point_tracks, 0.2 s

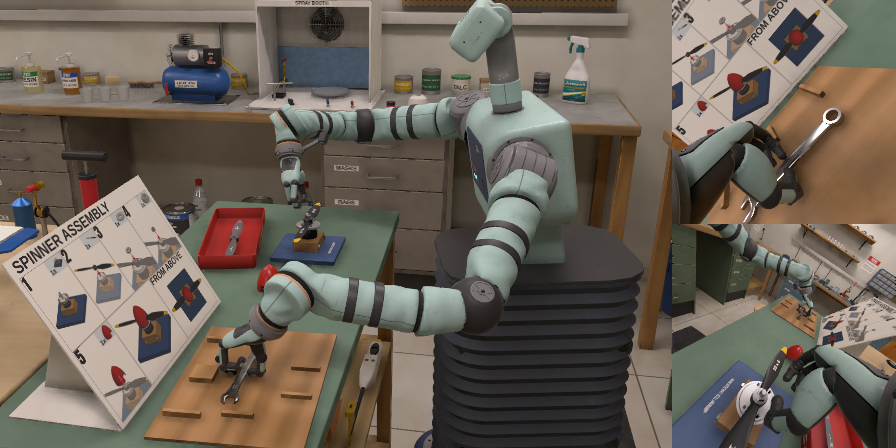R -79 -41 1664, 26 91 33, -24 39 -89, 12, tips 14 22 91, 14 57 92, 5 36 63. L -157 255 1213, 1 93 37, 98 7 -19, 7, tips 15 -25 90, 15 -54 92, 5 -37 62. Base. Camera 683, -1 -93 -36
0: (286.2, 156.3, 1.625)
1: (302.7, 202.7, 1.678)
2: (298.7, 207.9, 1.650)
3: (0.014, 0.022, 0.091)
4: (0.014, 0.057, 0.092)
5: (0.005, 0.036, 0.063)
10: (237.6, 312.1, 1.169)
11: (249.3, 376.4, 1.210)
12: (233.7, 374.6, 1.215)
13: (0.015, -0.025, 0.090)
14: (0.015, -0.054, 0.092)
15: (0.005, -0.037, 0.062)
base: (0.000, 0.000, 0.000)

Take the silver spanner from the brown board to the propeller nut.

0: (280.3, 156.6, 1.623)
1: (300.0, 201.8, 1.677)
2: (297.7, 206.9, 1.647)
3: (0.013, 0.022, 0.091)
4: (0.014, 0.058, 0.092)
5: (0.005, 0.036, 0.062)
10: (237.7, 312.0, 1.169)
11: (248.5, 376.2, 1.210)
12: (234.7, 374.7, 1.215)
13: (0.015, -0.026, 0.090)
14: (0.015, -0.049, 0.092)
